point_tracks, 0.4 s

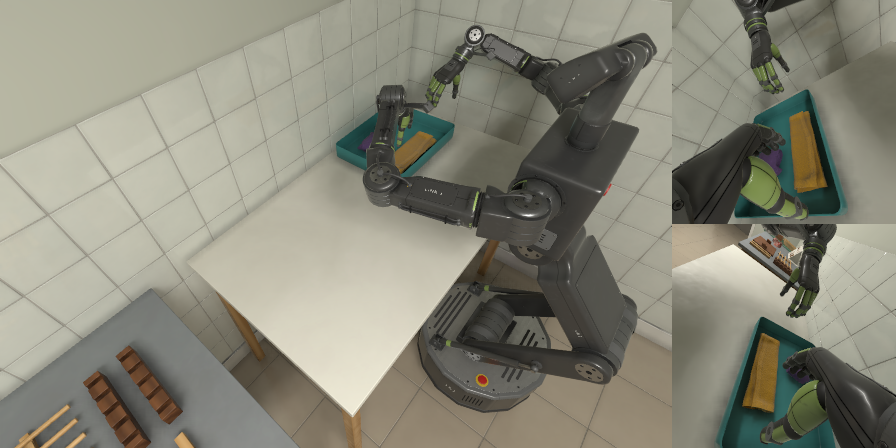R 408 -469 1356, 3 68 73, -84 41 -35, 88, tips 15 -5 124, 21 98 125, 4 99 125, -12 98 122, -28 98 106. L 230 -309 1227, 8 63 77, -39 73 -56, 87, tips 15 5 125, 21 -97 125, 4 -97 126, -12 -96 122, -28 -97 106. Base. Camera 1722, -6 -66 -75
0: (450.0, 66.5, 1.268)
1: (453.9, 94.2, 1.374)
2: (432.6, 102.6, 1.337)
3: (0.015, -0.005, 0.124)
4: (0.021, 0.098, 0.125)
5: (0.004, 0.099, 0.125)
6: (-0.012, 0.098, 0.122)
7: (-0.028, 0.098, 0.106)
10: (405.1, 100.8, 1.134)
11: (398.1, 141.8, 1.197)
12: (407.0, 123.3, 1.257)
13: (0.015, 0.005, 0.125)
14: (0.021, -0.097, 0.125)
15: (0.004, -0.097, 0.126)
16: (-0.012, -0.096, 0.122)
17: (-0.028, -0.097, 0.106)
base: (0.000, 0.000, 0.000)

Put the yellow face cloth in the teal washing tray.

0: (450.6, 65.5, 1.265)
1: (454.6, 93.4, 1.371)
2: (433.0, 101.8, 1.333)
6: (-0.012, 0.100, 0.121)
7: (-0.028, 0.100, 0.105)
10: (405.7, 99.9, 1.132)
11: (398.6, 141.3, 1.193)
12: (407.8, 122.3, 1.255)
14: (0.021, -0.099, 0.125)
15: (0.004, -0.099, 0.125)
16: (-0.013, -0.100, 0.122)
17: (-0.028, -0.100, 0.105)
